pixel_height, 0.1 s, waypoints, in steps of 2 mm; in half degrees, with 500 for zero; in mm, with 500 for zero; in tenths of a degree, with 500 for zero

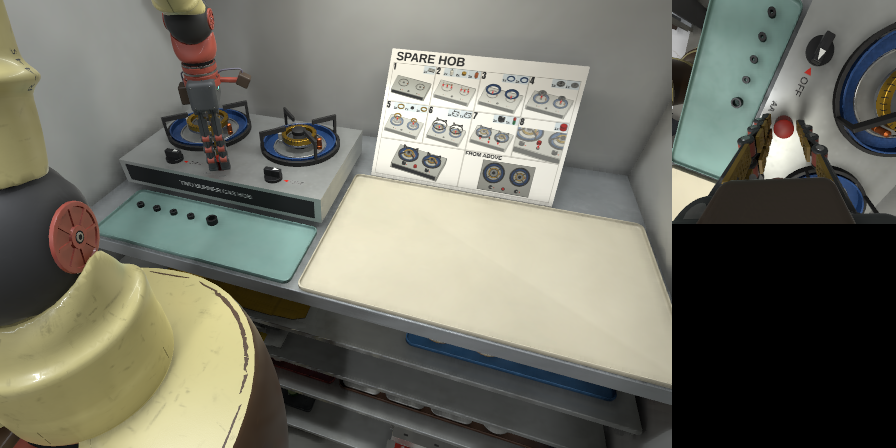R -266 463 768, -1 100 -1, -17 1 99, 40. Base. Camera 1381, -1 66 75, 100 1 0

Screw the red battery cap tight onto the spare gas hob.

R218154459501454500481 B500500500
